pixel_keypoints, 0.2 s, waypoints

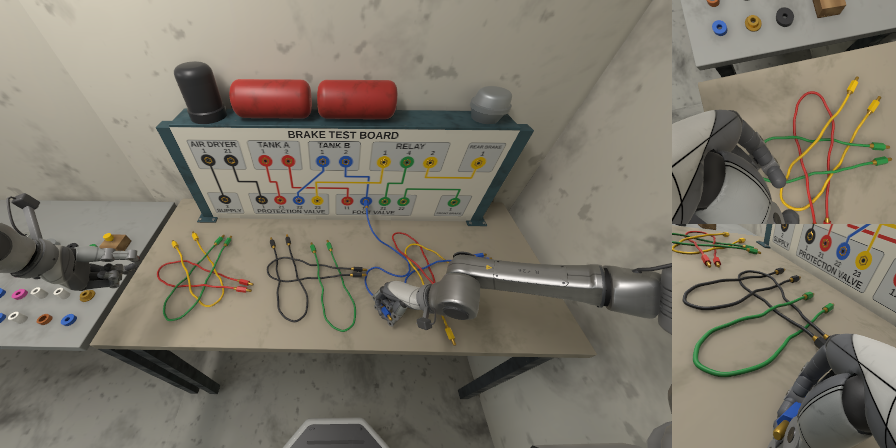R 128 253 710, -27 78 56, -58 -60 55, 0, tips 19 44 119, 20 57 120, 7 47 73, -11 44 66. L -442 86 573, 70 6 71, 62 -54 -57, 12, tips 16 -31 122, 18 -71 123, 7 -47 80, -11 -43 71. Base. Head -1 47. Camera 702, 0 -68 -73

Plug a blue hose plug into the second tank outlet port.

R568587505551637489544625496t499500501i500500501m500500498r500501497 L223561500t500500500i500500500m500500500r500500500 B500500500
